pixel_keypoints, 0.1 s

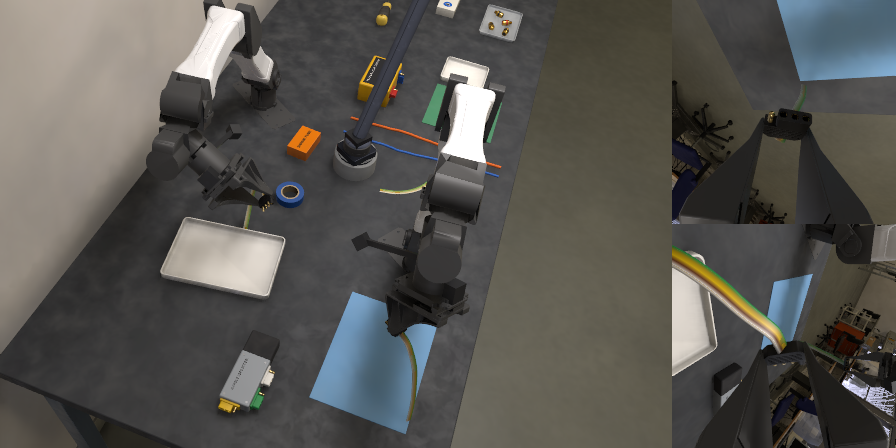R -140 -53 1173, 70 66 27, 70 -58 -40, 31. L 100 158 986, -12 91 39, 70 -20 69, 31. Camera 1861, 9 -62 -78

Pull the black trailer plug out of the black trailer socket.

R377394499413474498429453505 L569561504574649506556666513
